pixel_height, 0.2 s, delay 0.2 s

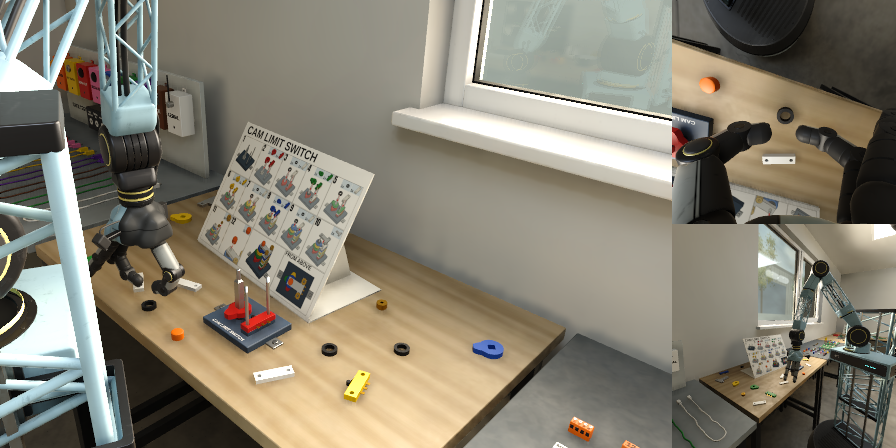R -336 590 944, 0 100 0, -88 0 47, 29, tips 0 -27 158, 30 123 158, 0 25 160, -30 124 157. Camera 636, 1 43 90, 100 -3 0

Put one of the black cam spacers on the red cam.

R145293030500500500499t500500500i500501499m500501499r500500500
